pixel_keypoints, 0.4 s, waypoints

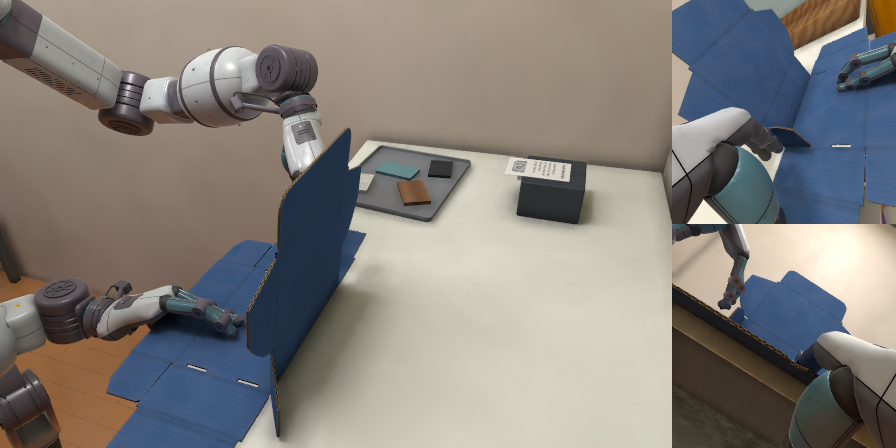R -193 191 869, 80 60 8, 52 -61 -60, 119, tips 21 -14 152, 30 132 153, 6 132 154. L -41 -18 975, 14 85 51, -30 -46 84, 119, tips 21 14 152, 30 -130 154, 6 -130 154. Base. Camera 1370, -5 -85 -53

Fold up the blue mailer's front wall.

R315619502361714503395659509t500501500i501501499m500481503 L476429528468493522495546536t500500500i501500500m500500500 B500500500
